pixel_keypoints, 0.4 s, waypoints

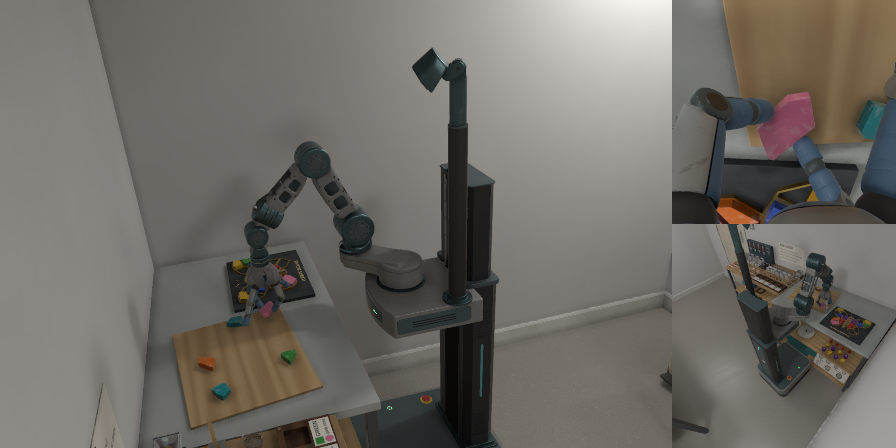R -225 269 1865, 9 91 41, -89 -12 45, 34, tips 0 -26 157, 118 0 143, 0 26 157, -120 0 141. Base. Camera 1042, -8 -91 -41

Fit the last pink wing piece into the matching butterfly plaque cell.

R430547541440594542429592537t500503499i497500503m500496499r503500503 B500500500
